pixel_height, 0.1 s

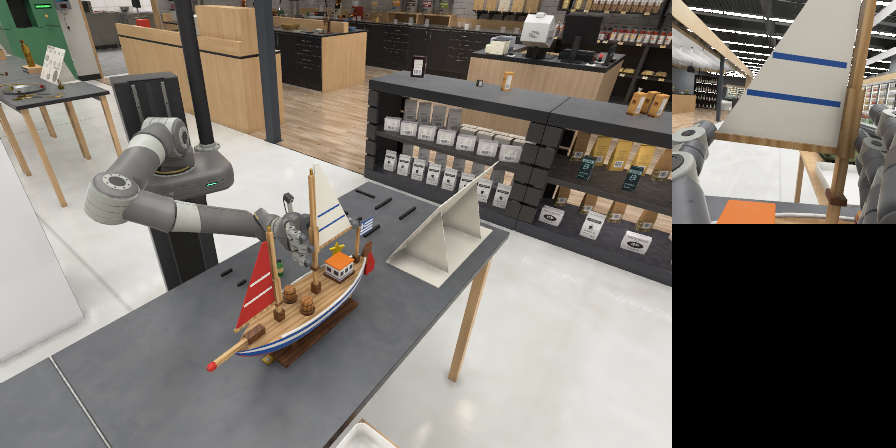R -9 534 796, 73 -29 -62, -66 -6 -75, 142, tips 0 -84 177, 30 94 176, 0 81 179, -30 95 177. Base. Camera 776, 1 53 85, 100 -1 0

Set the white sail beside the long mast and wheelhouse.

R329244214500500500485t500518504i500500500m500472504r500500500 B500500500
